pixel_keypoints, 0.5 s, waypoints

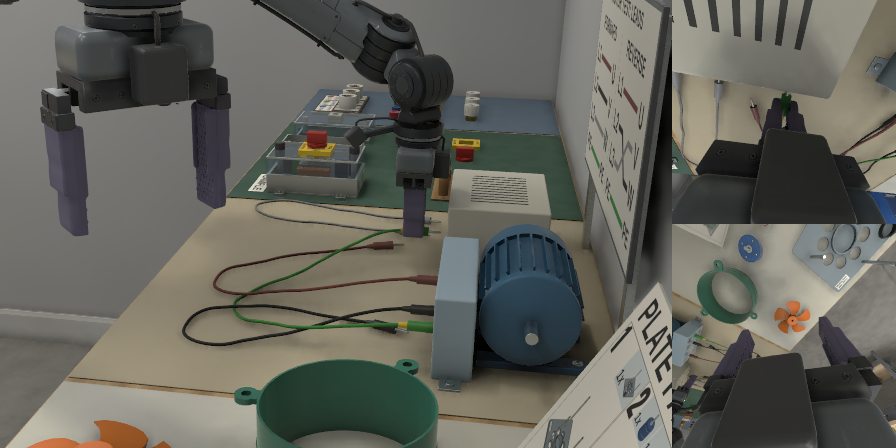R -135 -17 643, -2 94 35, -81 19 -55, 94. L 111 3 1300, -2 94 35, -16 34 -93, 11. Base. Camera 513, 1 -94 -35

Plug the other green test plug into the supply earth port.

R299208500 L586382499581506503582499495
